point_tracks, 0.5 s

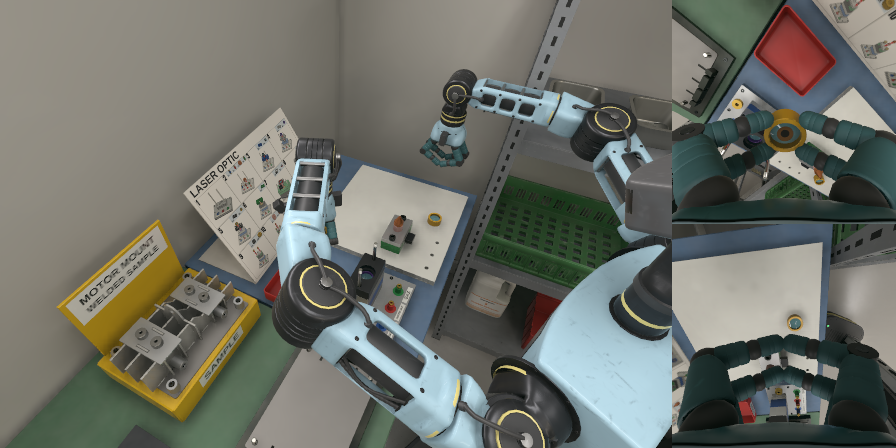R 288 -163 1046, 0 69 72, 85 39 -37, 0, tips 19 -7 108, 19 6 109, -19 6 109, -19 -7 109. L -37 29 859, 0 69 72, -23 -70 67, 21, tips 19 20 108, 19 -17 108, -19 -17 108, -19 19 108. Base. Camera 825, 0 -69 -72
0: (449.9, 125.1, 0.959)
1: (436.9, 162.3, 1.050)
2: (443.9, 164.7, 1.043)
3: (0.019, -0.007, 0.108)
4: (0.019, 0.006, 0.109)
5: (-0.019, 0.006, 0.109)
6: (-0.019, -0.007, 0.109)
10: (316.9, 196.1, 0.773)
11: (316.8, 229.4, 0.873)
12: (320.5, 242.6, 0.846)
13: (0.019, 0.020, 0.108)
14: (0.019, -0.017, 0.108)
15: (-0.019, -0.017, 0.108)
16: (-0.019, 0.019, 0.108)
base: (0.000, 0.000, 0.000)

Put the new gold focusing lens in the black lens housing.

0: (448.9, 157.5, 0.984)
1: (430.2, 189.5, 1.080)
2: (448.9, 195.5, 1.063)
3: (0.019, -0.025, 0.109)
4: (0.019, 0.025, 0.109)
5: (-0.019, 0.025, 0.109)
6: (-0.019, -0.026, 0.110)
10: (285.5, 207.9, 0.796)
11: (290.6, 239.4, 0.895)
12: (290.2, 251.5, 0.870)
13: (0.019, 0.019, 0.108)
14: (0.019, -0.013, 0.106)
15: (-0.019, -0.014, 0.106)
16: (-0.019, 0.015, 0.105)
